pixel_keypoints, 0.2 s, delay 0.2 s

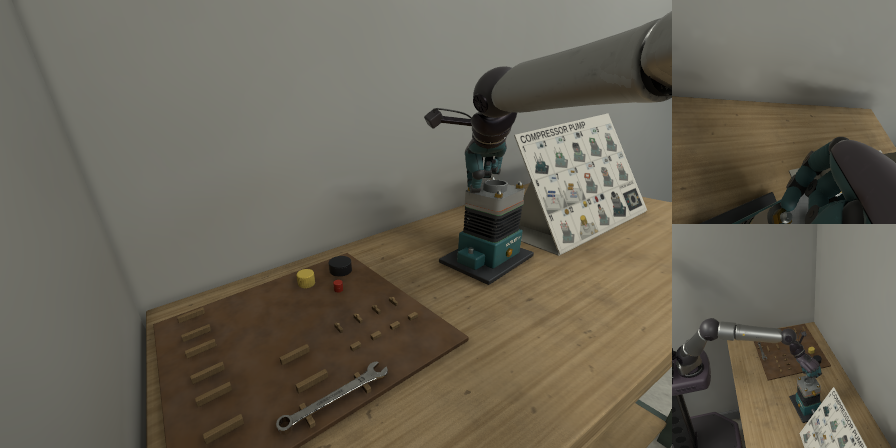R 298 -71 714, 8 91 40, 28 -41 87, 4, tips 16 33 106, 18 59 109, 6 45 63, -10 42 56, -22 42 52. Base. Camera 417, -9 -91 -40

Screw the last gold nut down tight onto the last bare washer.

R639367501635454497634447505t500496500i499505500m500500503r500500503l500500502
